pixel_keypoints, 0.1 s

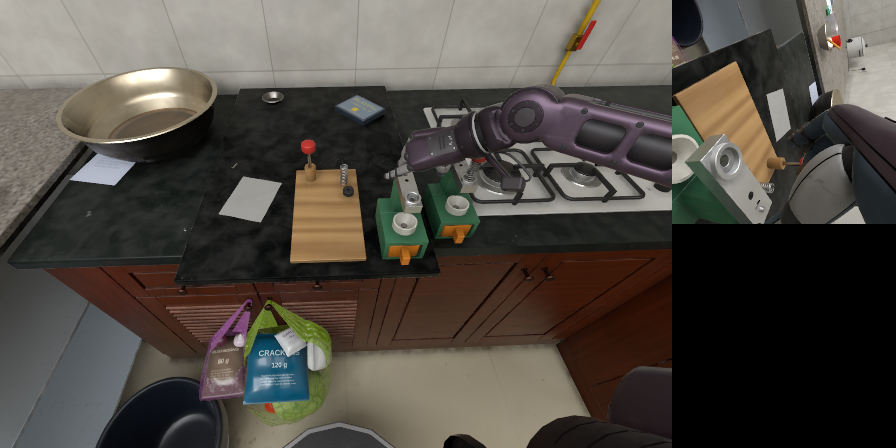R 138 -89 537, -4 16 99, -100 6 -5, 59, tips 13 -11 103, 13 85 105, 5 36 62, -8 34 55, -18 32 50. Base. Head -11 50. Camera 541, 0 -64 -77

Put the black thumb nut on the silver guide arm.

R600374485594417487557419490t500516501i500490500m500500501r500500500l500500500 B500500500
